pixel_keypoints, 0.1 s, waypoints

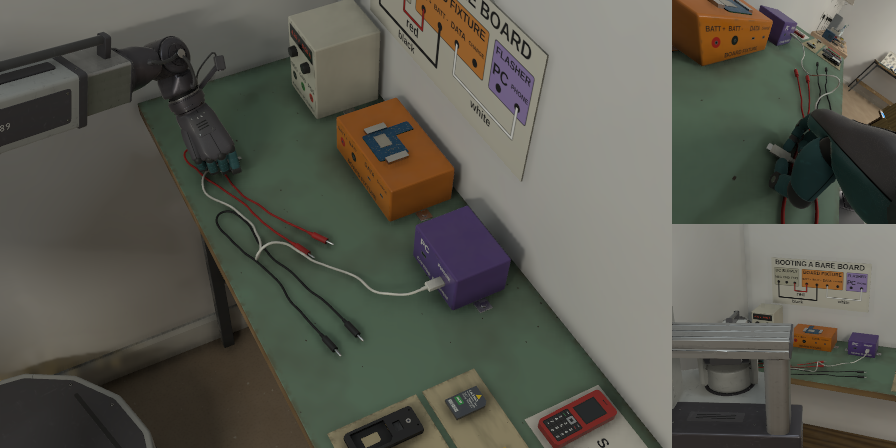R -199 -106 1628, 13 54 83, 51 68 -53, 0, tips 18 34 104, 19 60 104, 7 34 76, -8 30 69, -17 30 61. Camera 1994, -1 -66 -75

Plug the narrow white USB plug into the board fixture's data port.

R376354502389409503395422501t500499501i499503501m500500499r500500500l501500500
